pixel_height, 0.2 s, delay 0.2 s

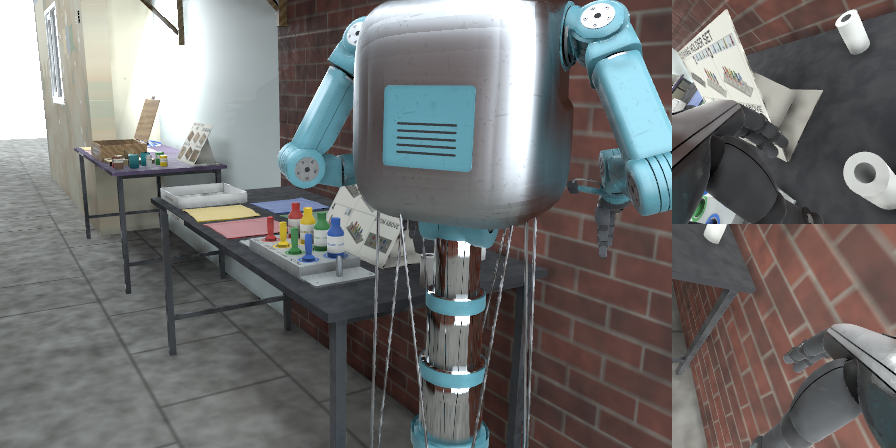R 596 352 1331, 0 100 0, 40 0 91, 96, tips 15 -12 123, 21 106 124, 4 106 125. L 199 379 1607, 0 100 0, -2 0 -100, 74, tips 15 -2 125, 21 -91 125, 4 -91 126. Base. Camera 532, 0 22 98, 100 0 0

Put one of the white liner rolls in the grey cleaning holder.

R603245180 L429238129500505499500t500500500i500500500m500500500 B500500500
